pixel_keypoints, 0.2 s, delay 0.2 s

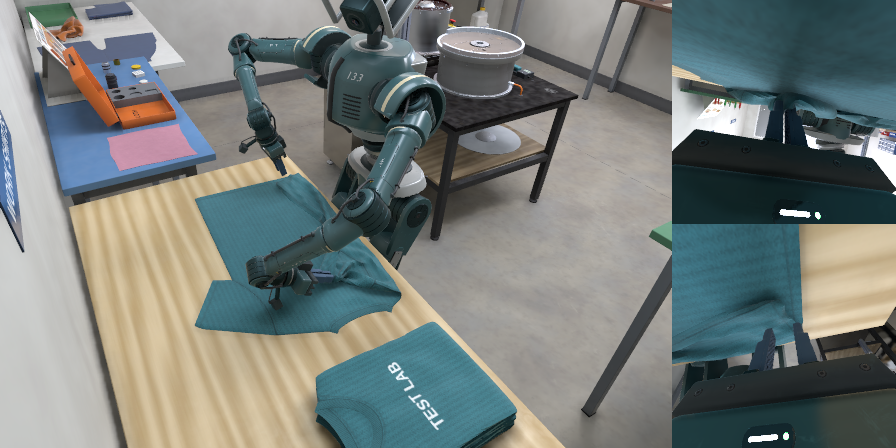R -186 -185 1680, 25 66 71, -49 -54 68, 26. L -24 140 1319, 76 13 64, -49 -55 68, 5. Base. Camera 1751, 2 -79 -61

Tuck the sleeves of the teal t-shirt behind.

L453576499487575501492585497 B500500500
